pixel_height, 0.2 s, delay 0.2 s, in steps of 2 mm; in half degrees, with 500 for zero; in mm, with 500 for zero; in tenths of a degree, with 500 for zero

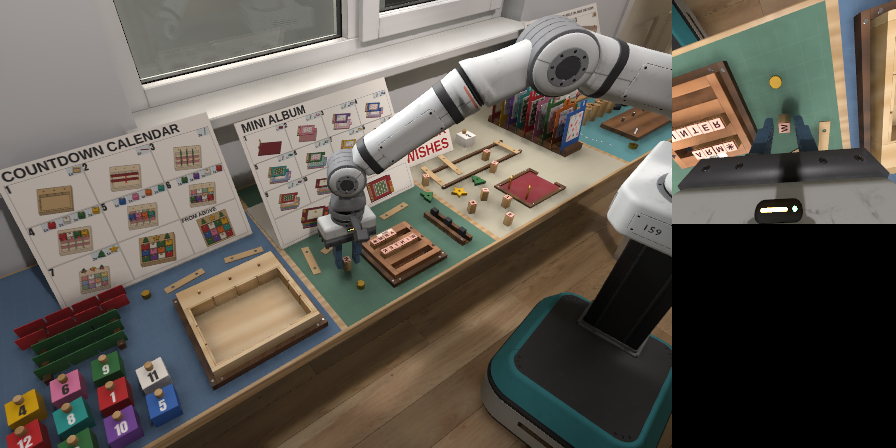R 6 644 632, 0 100 0, -93 0 -38, 30. Base. Camera 1416, -2 65 76, 100 3 0

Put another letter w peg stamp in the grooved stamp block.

R346259386500500500478 B500500500
